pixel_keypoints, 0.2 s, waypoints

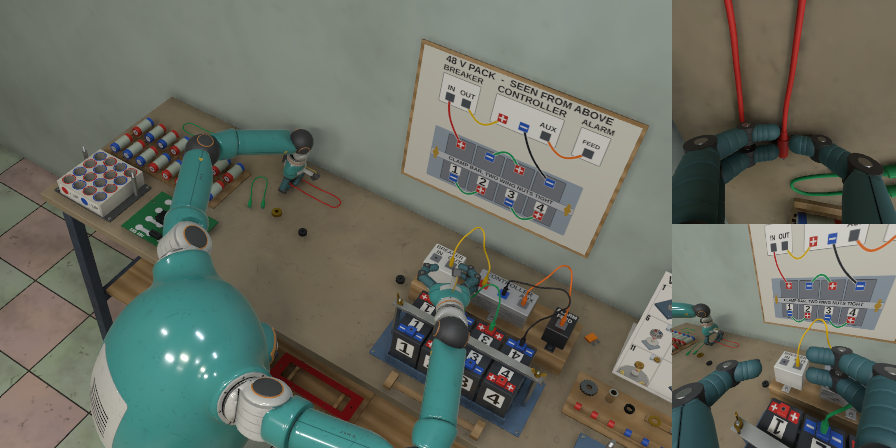R 261 100 1708, 10 -54 84, 99 13 -4, 42, tips 0 -30 130, 12 29 131, -12 29 131. L -145 -120 2305, -19 50 85, -52 68 -52, 8, tips 0 13 129, 12 -12 130, -12 -12 131. Base. Camera 1603, 5 -68 -73

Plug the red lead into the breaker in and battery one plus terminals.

R612610500598560500622565500t500500500i500500500m500500500 L459409500452445501455439499t500500500i500505500m500503500 B500500500
